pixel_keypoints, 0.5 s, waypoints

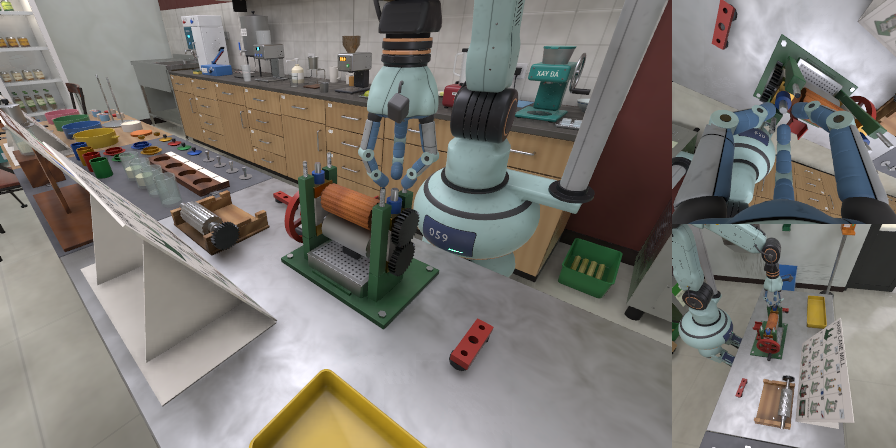R 89 -73 473, 2 85 53, -73 -35 59, 23, tips 0 -20 147, 17 10 147, -17 10 147. Base. Camera 424, -1 -85 -52

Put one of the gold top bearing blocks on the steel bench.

R565326532562450542552445513t500509500i491495500m509495500 B500500500
